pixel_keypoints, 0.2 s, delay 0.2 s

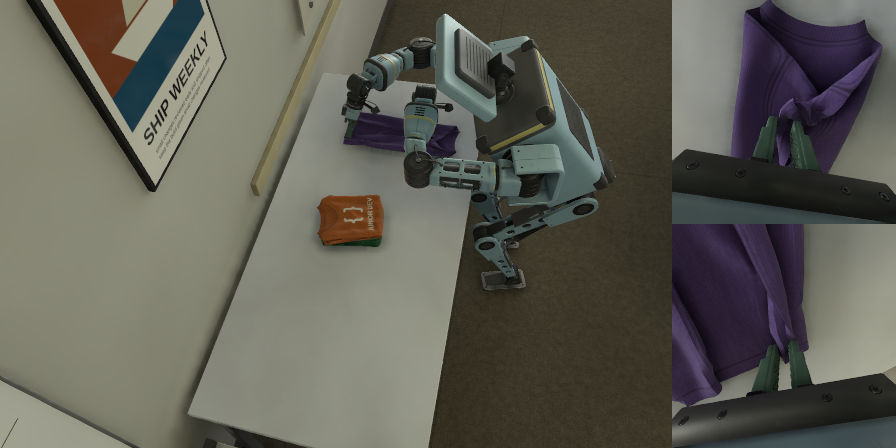R 54 -357 2168, -15 75 65, -22 62 -76, 14. L 340 -357 2111, 13 44 89, -25 88 -40, 19. Base. Camera 1638, -10 -55 -83

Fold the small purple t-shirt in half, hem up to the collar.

R517325491514358497511369494 L588329496585370493588351498 B500500500
